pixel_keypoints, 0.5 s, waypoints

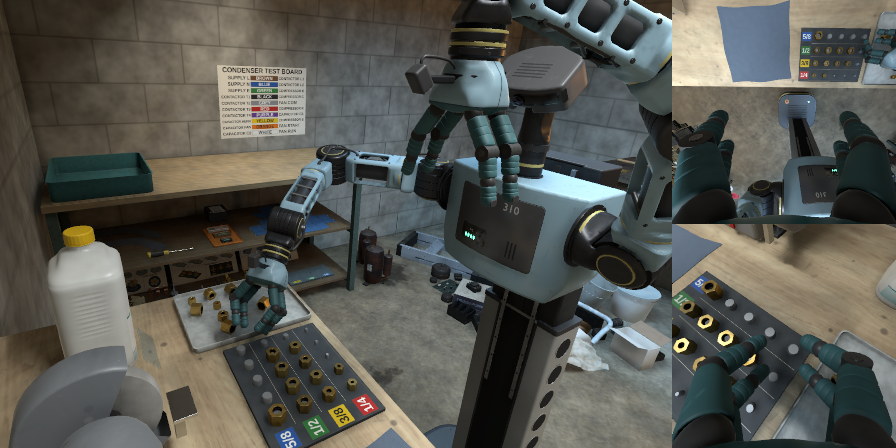R -171 202 818, -28 92 -29, -93 -18 32, 34, tips 19 -25 131, 19 25 131, -19 25 131, -19 -25 131. L 146 -57 493, -5 92 38, -52 -35 78, 112, tips 19 66 131, 19 -66 131, -19 -66 131, -19 66 131. Base. Camera 581, 5 -92 -38

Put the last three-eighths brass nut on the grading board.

R397537606397614604373610588i500500500m500500500r500500500 L634273502580410502661451502 B500500500
